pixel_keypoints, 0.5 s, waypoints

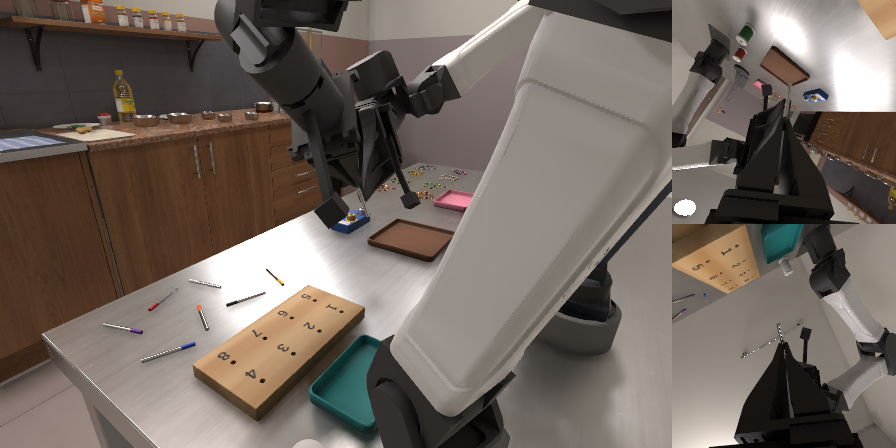R 38 -40 488, -34 58 -74, 87 -11 -49, 4. L 23 -57 463, 41 28 86, -91 19 37, 4. Camera 310, 0 -92 -38

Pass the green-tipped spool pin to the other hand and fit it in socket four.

R549395500507460520550449480 L472361500510434498524429502
